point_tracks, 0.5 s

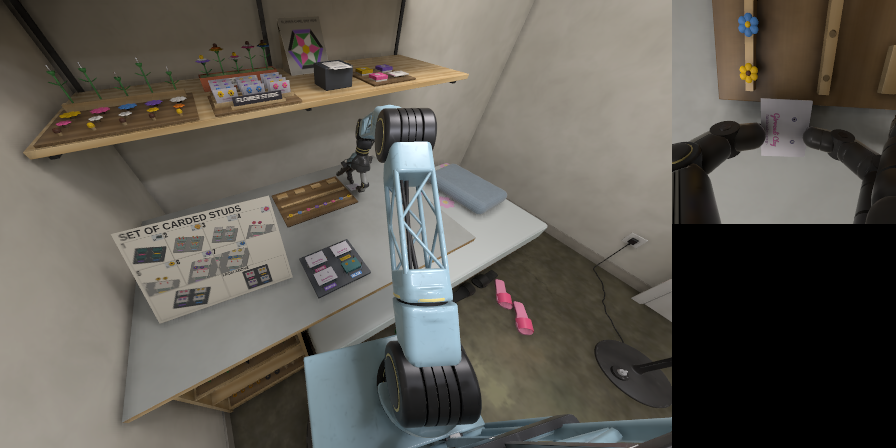R 94 -188 1117, -12 73 67, -48 -64 61, 37, tips 0 -31 158, 30 119 162, 0 29 160, -30 121 160. Base. Camera 1496, 0 -69 -72
0: (358.4, 163.5, 1.036)
1: (356.9, 188.4, 1.099)
2: (350.9, 182.4, 1.134)
3: (0.000, -0.031, 0.158)
4: (0.030, 0.119, 0.162)
5: (0.000, 0.029, 0.160)
6: (-0.030, 0.121, 0.160)
base: (0.000, 0.000, 0.000)

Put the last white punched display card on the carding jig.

0: (358.5, 165.8, 0.968)
1: (357.2, 192.1, 1.033)
2: (350.8, 185.6, 1.067)
3: (0.000, -0.030, 0.158)
4: (0.030, 0.123, 0.158)
6: (-0.030, 0.122, 0.159)
